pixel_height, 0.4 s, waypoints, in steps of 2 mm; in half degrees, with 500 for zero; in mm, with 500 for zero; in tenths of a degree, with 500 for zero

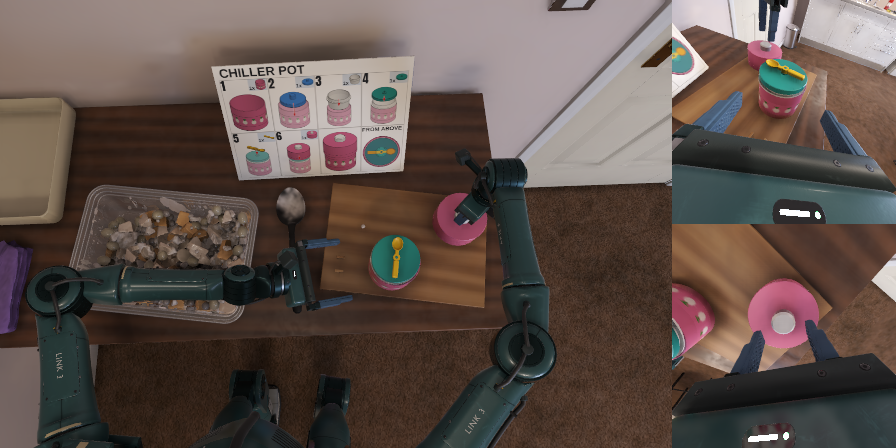R 295 932 285, -1 100 0, 69 0 72, 58. L 4 900 144, 90 39 20, 21 0 -98, 110. Base. Camera 1904, 0 97 26, 100 0 0

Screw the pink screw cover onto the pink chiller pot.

R468209486500500500500 L359268477
